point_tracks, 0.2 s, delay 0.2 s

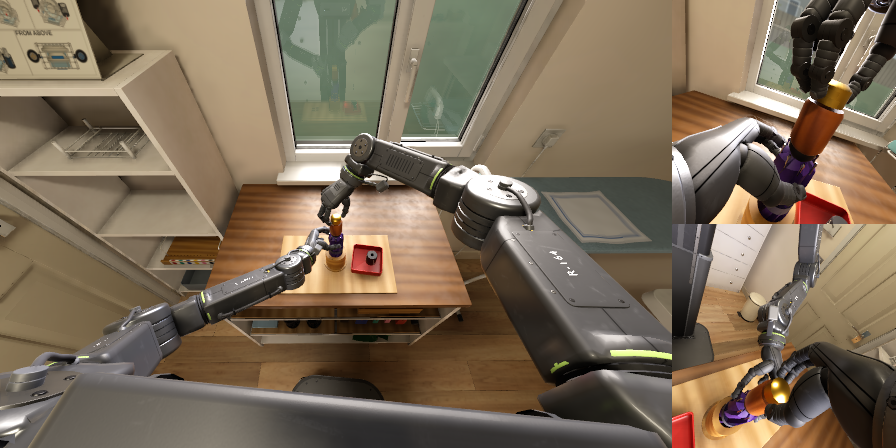R -1 -17 643, 0 62 79, -87 38 -30, 35, tips 13 15 105, 20 63 105, 5 63 105, -8 34 55, -18 33 50. L -7 47 726, 80 4 60, 39 73 -56, 40, tips 13 -10 105, 20 -63 105, 5 -63 105, -9 -36 47, -18 -35 42. Base. Head 5 52. Camera 764, 0 -61 -79
0: (334.8, 185.0, 0.548)
1: (343.2, 213.2, 0.651)
2: (326.2, 220.5, 0.635)
3: (0.013, 0.015, 0.105)
4: (0.020, 0.063, 0.105)
5: (0.005, 0.063, 0.105)
6: (-0.008, 0.034, 0.055)
7: (-0.018, 0.033, 0.050)
10: (299.2, 237.9, 0.654)
11: (336.6, 245.1, 0.709)
12: (329.2, 230.7, 0.743)
13: (0.013, -0.010, 0.105)
14: (0.020, -0.063, 0.105)
15: (0.005, -0.063, 0.105)
16: (-0.009, -0.036, 0.047)
17: (-0.018, -0.035, 0.042)
base: (0.000, 0.000, 0.000)
head: (0.080, 0.906)

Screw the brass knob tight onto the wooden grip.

0: (334.9, 185.2, 0.547)
1: (343.4, 213.0, 0.651)
2: (326.7, 220.9, 0.633)
5: (0.005, 0.064, 0.105)
10: (299.5, 238.0, 0.653)
11: (335.9, 243.4, 0.713)
12: (330.3, 232.5, 0.739)
13: (0.016, -0.043, 0.096)
14: (0.018, -0.049, 0.102)
15: (0.006, -0.049, 0.101)
16: (-0.009, -0.036, 0.046)
